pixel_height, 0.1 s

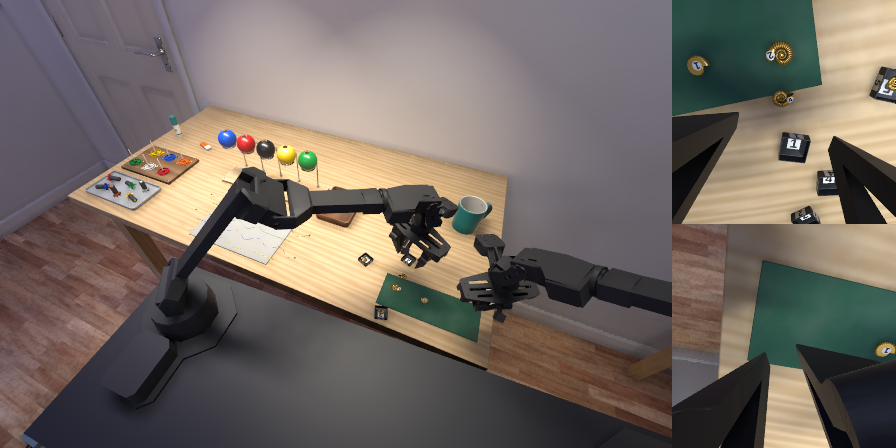R 324 625 335, 0 99 14, -100 1 -5, 18. L 182 608 461, 0 100 6, -63 -5 77, 56. Camera 707, 0 73 69, 100 0 0

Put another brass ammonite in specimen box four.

R479305082500500500500 L406260076498488499492
